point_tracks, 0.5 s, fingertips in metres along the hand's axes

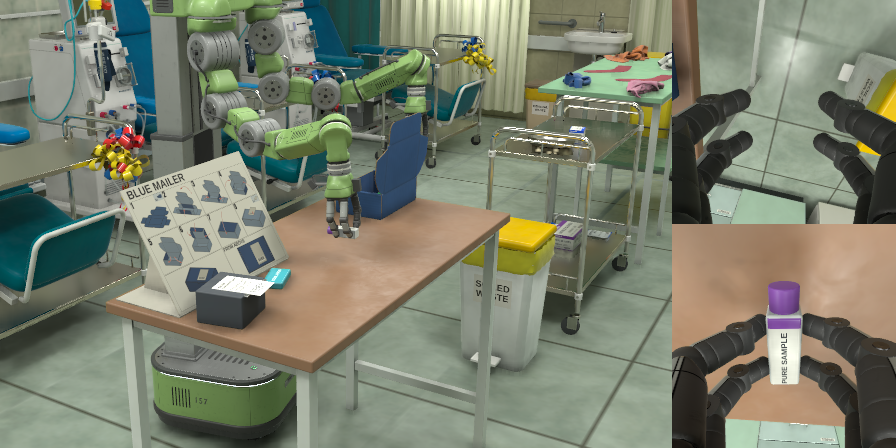R 25 16 2198, 10 96 27, 39 -29 87, 19, tips 19 -17 147, 18 18 147, -18 17 146, -18 -17 146. L 266 -272 2848, 3 98 20, 34 -20 92, 49, tips 18 33 146, 18 -33 146, -18 -33 147, -18 33 146. Base. Camera 794, 0 -95 -32
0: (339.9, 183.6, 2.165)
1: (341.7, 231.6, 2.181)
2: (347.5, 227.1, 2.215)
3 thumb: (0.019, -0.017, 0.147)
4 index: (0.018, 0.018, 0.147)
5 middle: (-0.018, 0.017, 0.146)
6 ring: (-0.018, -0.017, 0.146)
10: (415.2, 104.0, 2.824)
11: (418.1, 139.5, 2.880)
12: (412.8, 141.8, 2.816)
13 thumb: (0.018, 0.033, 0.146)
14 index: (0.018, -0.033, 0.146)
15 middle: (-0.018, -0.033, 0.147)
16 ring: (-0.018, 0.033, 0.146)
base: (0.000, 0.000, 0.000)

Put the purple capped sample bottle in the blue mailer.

0: (339.5, 162.6, 2.275)
1: (341.9, 207.6, 2.298)
2: (345.5, 205.2, 2.318)
3 thumb: (0.019, -0.004, 0.141)
4 index: (0.018, -0.001, 0.139)
5 middle: (-0.018, 0.001, 0.140)
6 ring: (-0.018, -0.002, 0.140)
10: (415.3, 104.0, 2.824)
11: (418.2, 139.5, 2.880)
12: (412.8, 141.8, 2.816)
